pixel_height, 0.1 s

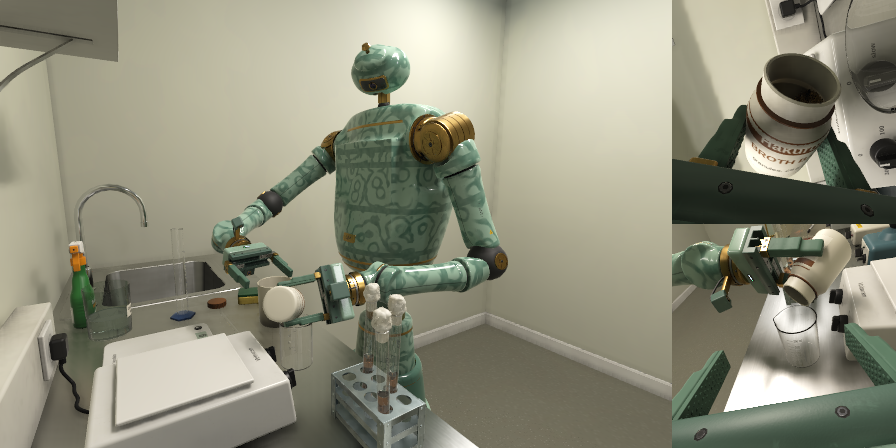R -161 248 784, 66 32 -68, -72 0 -70, 109. L -94 251 626, -93 8 -35, 23 89 -40, 61. Camera 406, 0 15 99, 100 0 0

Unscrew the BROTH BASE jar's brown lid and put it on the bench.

R267276158 L286301157492500501490
